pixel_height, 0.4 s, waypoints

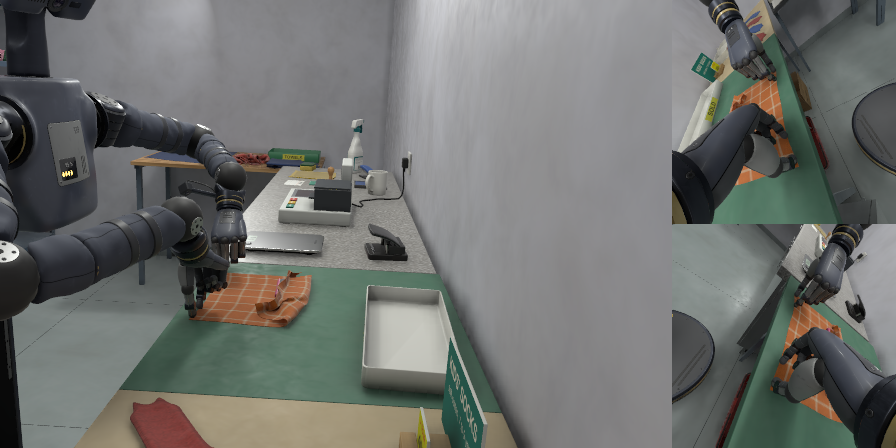R -239 421 1033, 1 100 1, 14 -1 99, 13, tips 15 25 123, 16 64 124, 6 43 71, -10 40 63, -21 39 57. L -233 420 1240, 1 100 -2, -12 2 99, 18, tips 14 -24 124, 15 -69 126, 7 -44 74, -10 -40 66, -22 -39 59. Base. Camera 435, 1 23 97, 100 -5 0

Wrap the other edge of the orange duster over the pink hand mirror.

R198308006502500500487t500511499i500494499m500500495r500500495l500501496 L221272013500501500482t501485497i501514497m500500496r500500497l501499497 B500500500
